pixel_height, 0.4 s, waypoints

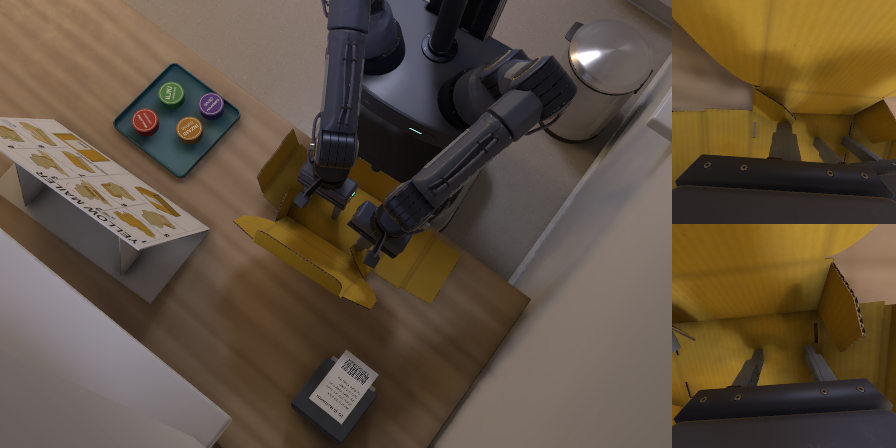R 50 1498 550, -8 99 -12, -83 0 55, 58. L 128 1458 452, -29 96 -2, -81 -24 54, 0. Base. Camera 1513, 5 95 32, 100 -5 0

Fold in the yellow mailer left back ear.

R321205003500500500501 L405247108500501483501 B500500500
